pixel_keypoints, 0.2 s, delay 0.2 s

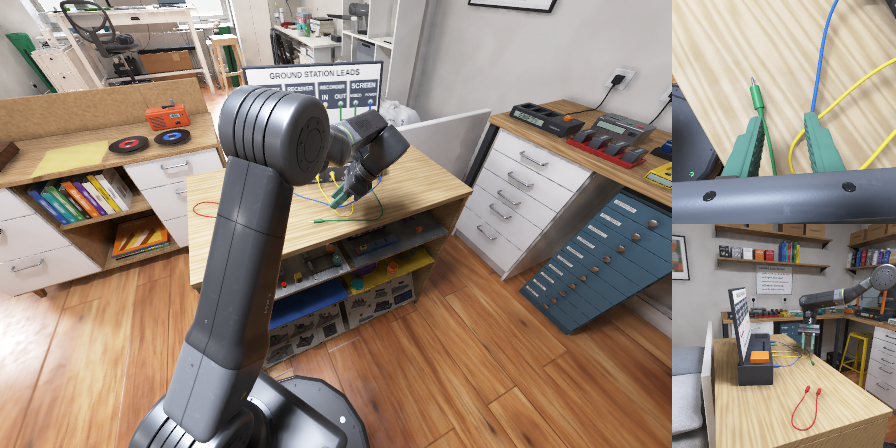R -2 -71 739, -60 52 61, 10 -71 70, 34. Base. Head -60 45. Camera 540, 0 -71 -71

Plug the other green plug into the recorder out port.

R521429494494481482494463483 B500500500
